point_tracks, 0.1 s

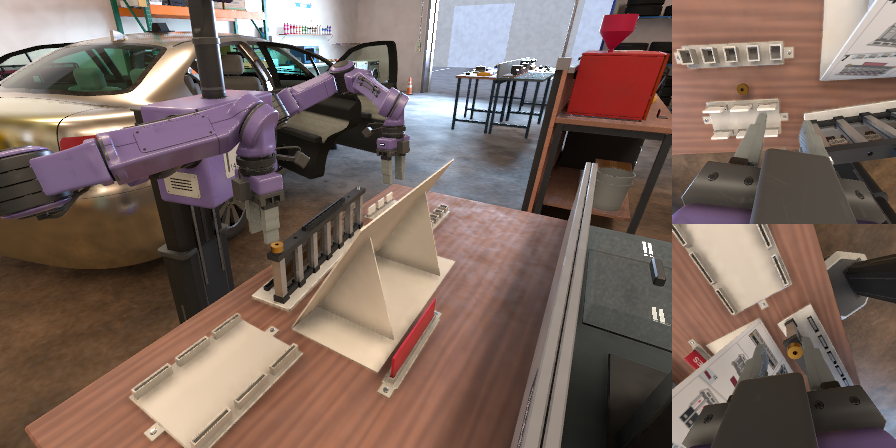R -141 14 715, 1 90 44, -64 -33 69, 48. L 173 -139 1098, 6 92 39, -74 30 -61, 46. Base. Camera 537, -1 -89 -45
0: (256.6, 171.1, 0.662)
1: (271.8, 236.3, 0.691)
2: (254.3, 224.2, 0.738)
10: (392.5, 136.3, 1.052)
11: (385.3, 179.3, 1.078)
12: (399.5, 174.3, 1.118)
base: (0.000, 0.000, 0.000)

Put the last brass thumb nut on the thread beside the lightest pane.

0: (265.7, 172.8, 0.686)
1: (283.0, 234.4, 0.721)
2: (260.7, 224.6, 0.760)
10: (403.2, 150.6, 1.100)
11: (396.1, 191.3, 1.128)
12: (407.4, 185.4, 1.173)
